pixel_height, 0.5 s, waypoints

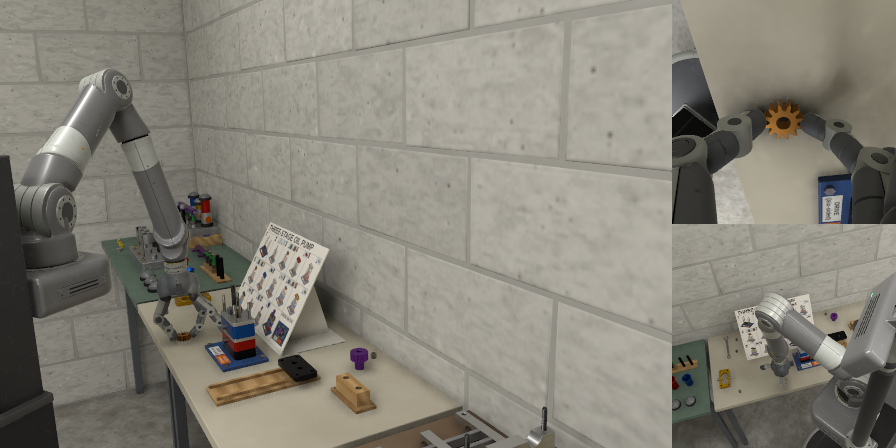R -445 620 1563, 2 100 1, 95 -2 31, 31, tips 0 -29 175, 30 108 170, 0 26 178, -30 107 170. Base. Camera 645, -1 21 98, 100 3 0

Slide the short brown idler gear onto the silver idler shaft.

R182299117501499500485t500509497i500493503m500485495r500489506 B500500500
